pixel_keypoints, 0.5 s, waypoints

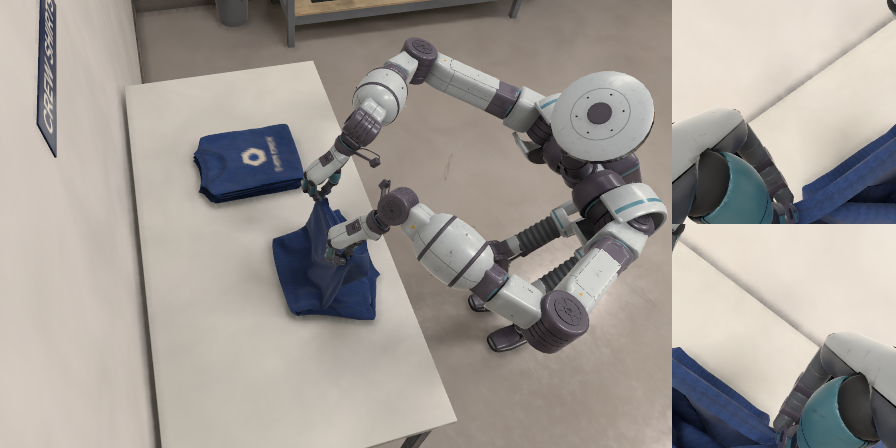R -42 -84 1591, -6 57 82, -92 28 -26, 0, tips 19 58 149, 25 69 154, 5 65 153. L 19 84 1478, -6 57 82, 97 -15 18, 0, tips 23 -53 151, 25 -72 154, 6 -64 152. Base. Camera 1509, 6 -57 -82

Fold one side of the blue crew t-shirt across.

R485409487t507524488i504478490m501492495 L508500486t502473487i504525489m501506497 B500500500
